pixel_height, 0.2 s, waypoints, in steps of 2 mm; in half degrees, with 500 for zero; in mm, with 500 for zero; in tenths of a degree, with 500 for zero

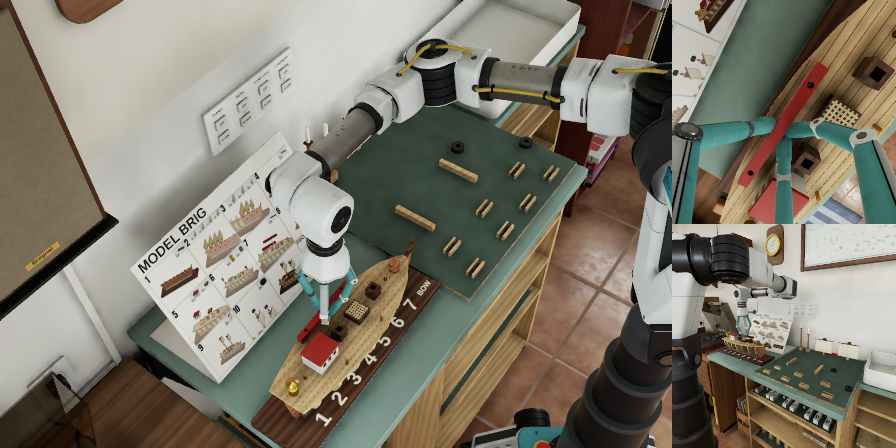R -81 1154 763, -4 100 1, 83 4 -56, 6, tips 0 -16 199, 4 4 198, -6 4 198. Base. Camera 2112, -4 76 64, 100 6 0

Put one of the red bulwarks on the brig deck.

R326312475501500500494t500518493i494486495m502489497 B500500500
